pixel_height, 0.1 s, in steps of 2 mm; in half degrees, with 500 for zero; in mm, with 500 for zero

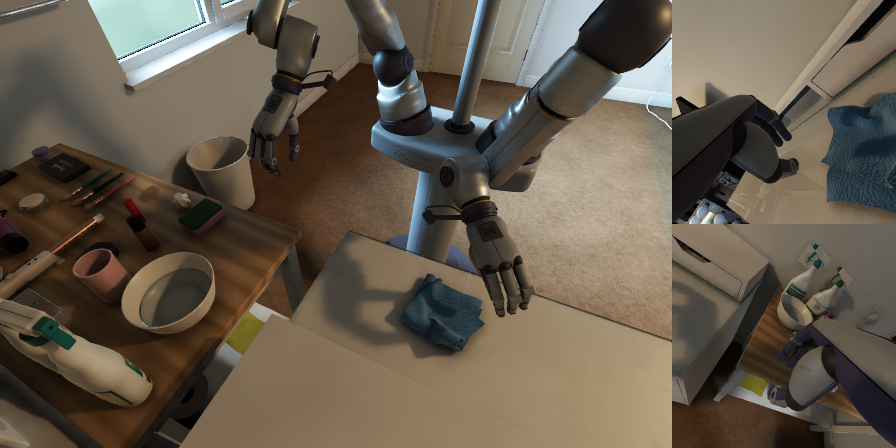R -141 443 620, 0 100 0, -58 0 -82, 44, tips 17 21 137, 25 82 138, 6 81 138, -15 82 133. L 271 545 309, 29 82 -50, 7 50 86, 30, tips 17 -28 137, 24 -74 138, 5 -74 138, -14 -75 133. Camera 1358, -3 73 69, 100 5 0

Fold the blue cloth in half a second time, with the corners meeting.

R283161458500500500501t500499500i500500500m500500500r499500500 L483290411516491510492t500496499i500502500m500502500r500501500
